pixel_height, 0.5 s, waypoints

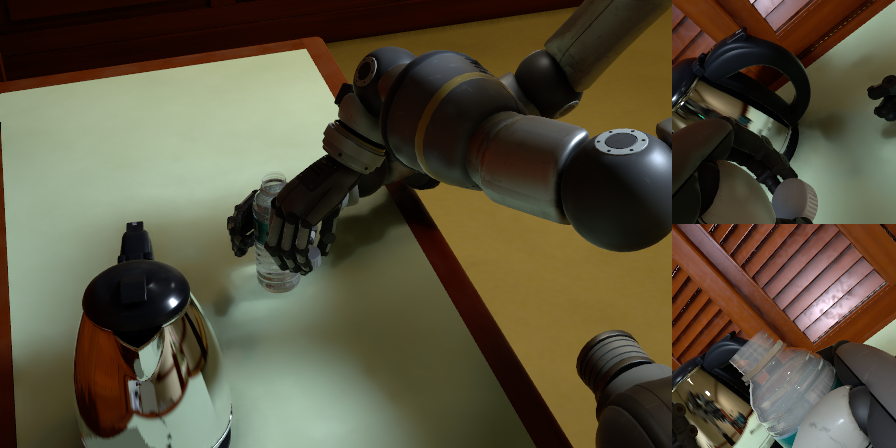R -92 723 1025, -2 0 -100, -99 -11 2, 64, tips 11 1 104, 17 83 105, 4 72 105, -11 74 103, -22 78 90. L -52 693 951, 1 100 -1, 88 0 47, 25, tips 12 -21 104, 18 -59 105, 4 -59 105, -11 -53 102, -23 -55 92. Camera 818, -2 57 82, 100 3 0

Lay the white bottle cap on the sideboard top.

R273234096500500500517t501488499i500507500m500517500r500515500l499509496 L312317045501535500485t502482495i499510498m500504499r500500500l500500500
